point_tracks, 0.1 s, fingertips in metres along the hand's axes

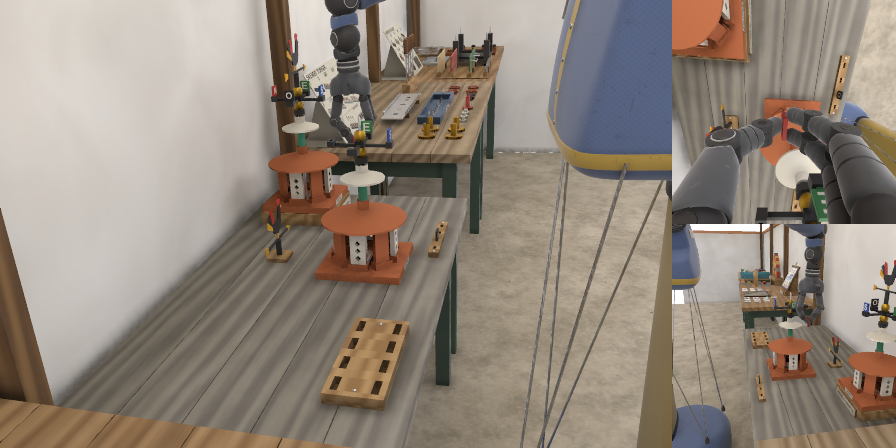R 52 -239 1819, 10 93 36, 96 0 -28, 1, tips 0 -12 176, 15 12 178, -15 12 178. Base. Camera 784, -6 -92 -38
0: (349.7, 91.6, 1.776)
1: (350.2, 135.6, 1.822)
2: (357.7, 135.3, 1.816)
3 thumb: (0.000, -0.012, 0.176)
4 index: (0.015, 0.012, 0.178)
5 middle: (-0.015, 0.012, 0.178)
base: (0.000, 0.000, 0.000)

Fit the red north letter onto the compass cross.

0: (336.4, 79.6, 1.743)
1: (337.4, 124.6, 1.789)
2: (344.6, 124.3, 1.784)
3 thumb: (0.000, -0.003, 0.172)
4 index: (0.015, 0.004, 0.175)
5 middle: (-0.015, 0.006, 0.175)
